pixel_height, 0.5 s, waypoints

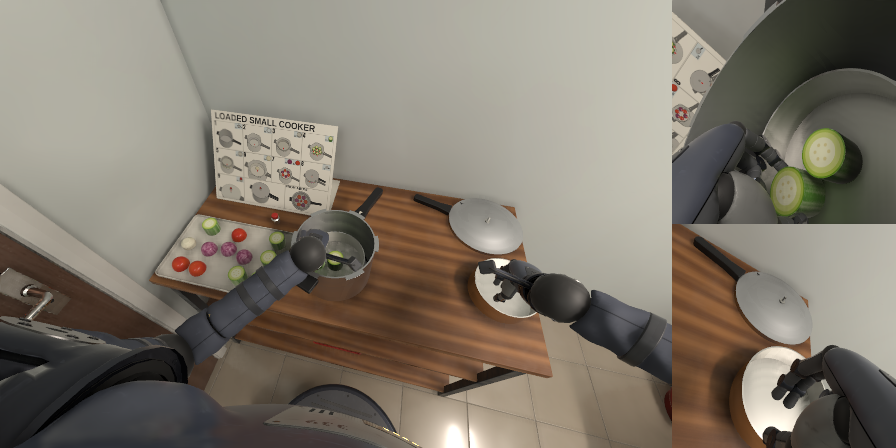R 386 595 257, 0 100 0, 51 0 86, 26, tips 15 27 125, 24 68 125, 7 67 126, -10 40 66, -21 39 59. L -56 665 387, -17 99 3, -19 0 -98, 27, tips 15 -18 124, 15 -75 125, 6 -45 63, -10 -43 56, -22 -42 51. Base. Camera 726, 0 80 61, 100 0 0

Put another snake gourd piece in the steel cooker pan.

R499289131500500500501t500500500i500500500m500500500r500500499l500500500 L315256062500500500504t500503500i500497500m500502508r500503505l500502505 B500500500
